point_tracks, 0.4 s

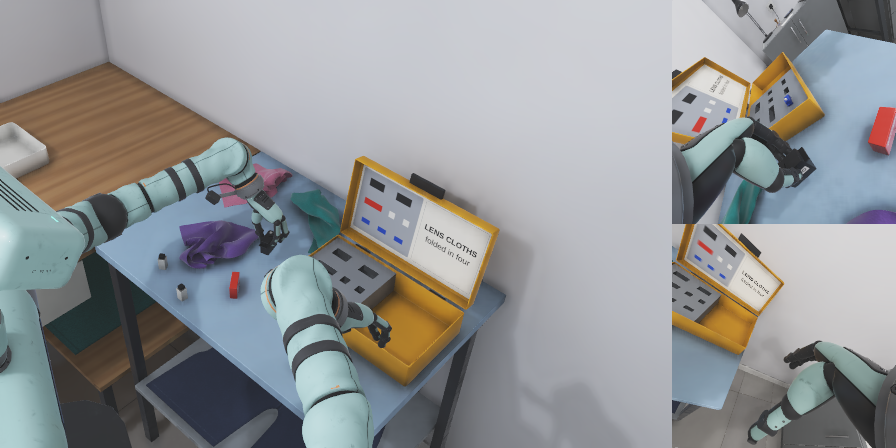R 21 186 1054, -6 76 65, 90 -25 37, 81, tips 13 -10 103, 18 89 104, 3 90 105. L -146 33 1538, -6 75 65, -91 -31 28, 15, tips 13 -23 104, 18 -50 106, 3 -51 105. Base. Camera 1910, 6 -76 -65
0: (355.0, 291.2, 0.976)
1: (318.5, 357.3, 1.035)
2: (378.3, 336.5, 1.072)
3: (0.013, -0.010, 0.103)
4: (0.018, 0.089, 0.104)
5: (0.003, 0.090, 0.105)
10: (267.9, 195.4, 1.459)
11: (261.1, 235.7, 1.543)
12: (275.1, 240.7, 1.533)
13: (0.013, -0.023, 0.104)
14: (0.018, -0.050, 0.106)
15: (0.003, -0.051, 0.105)
base: (0.000, 0.000, 0.000)

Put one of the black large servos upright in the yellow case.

0: (355.1, 291.5, 0.976)
1: (318.7, 357.6, 1.035)
2: (378.5, 336.7, 1.072)
10: (272.1, 178.1, 1.428)
11: (267.7, 221.9, 1.508)
12: (276.7, 223.7, 1.505)
13: (0.015, -0.043, 0.098)
14: (0.017, -0.035, 0.100)
15: (0.004, -0.045, 0.102)
